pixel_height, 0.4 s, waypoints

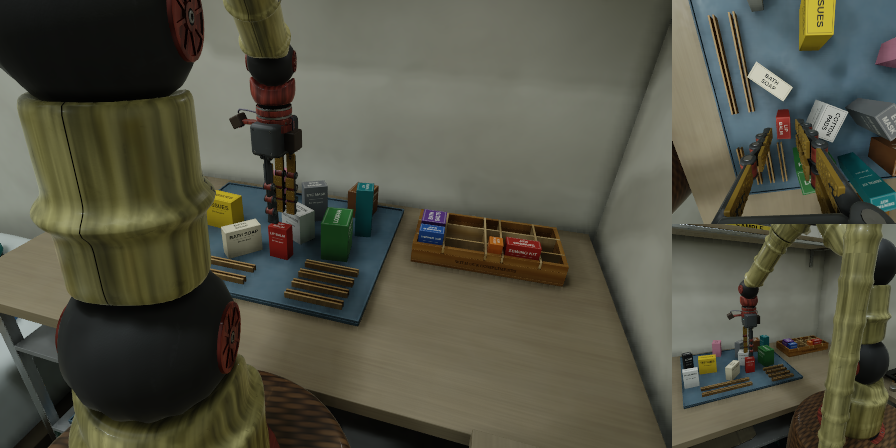R -106 397 773, 0 100 0, 39 0 92, 38. Base. Camera 515, 1 49 87, 100 -1 0

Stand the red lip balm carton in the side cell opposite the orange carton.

R279223084 B500500500
